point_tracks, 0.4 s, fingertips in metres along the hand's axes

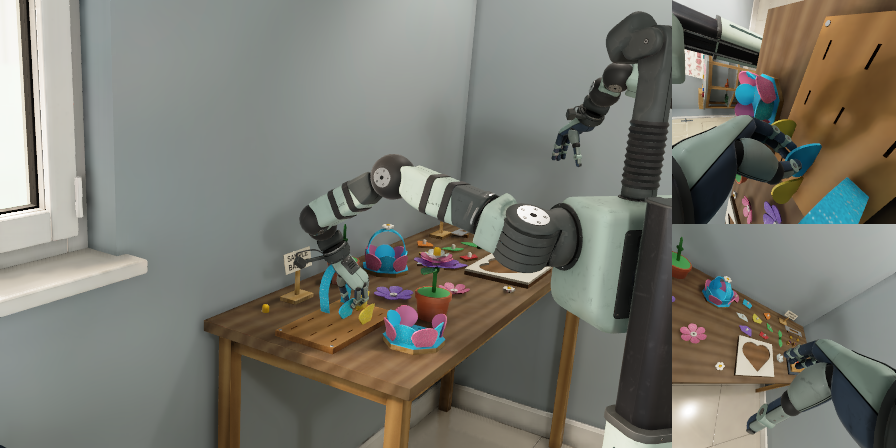R 579 -161 1825, -5 97 24, -28 -25 93, 81, tips 13 -10 103, 18 89 104, 3 90 105, -11 90 102. L 36 182 1720, -1 76 65, -80 -40 46, 9, tips 12 -28 104, 20 -49 105, 5 -50 105, -8 -34 55. Base. Camera 653, 5 -97 -24
0: (572.0, 110.5, 1.796)
1: (577.8, 162.1, 1.779)
2: (554.6, 155.5, 1.872)
3 thumb: (0.013, -0.010, 0.103)
4 index: (0.018, 0.089, 0.104)
5 middle: (0.003, 0.090, 0.105)
6 ring: (-0.011, 0.090, 0.102)
10: (351.1, 263.1, 1.642)
11: (345.1, 297.3, 1.726)
12: (355.0, 302.7, 1.713)
13 thumb: (0.012, -0.028, 0.104)
14 index: (0.020, -0.049, 0.105)
15 middle: (0.005, -0.050, 0.105)
16 ring: (-0.008, -0.034, 0.055)
base: (0.000, 0.000, 0.000)

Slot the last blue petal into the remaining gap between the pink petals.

0: (571.8, 110.5, 1.796)
1: (577.7, 162.1, 1.779)
2: (554.5, 155.5, 1.872)
10: (351.1, 264.4, 1.646)
11: (346.7, 299.2, 1.728)
12: (353.5, 303.0, 1.719)
13 thumb: (0.012, -0.034, 0.104)
14 index: (0.020, -0.043, 0.105)
15 middle: (0.005, -0.043, 0.105)
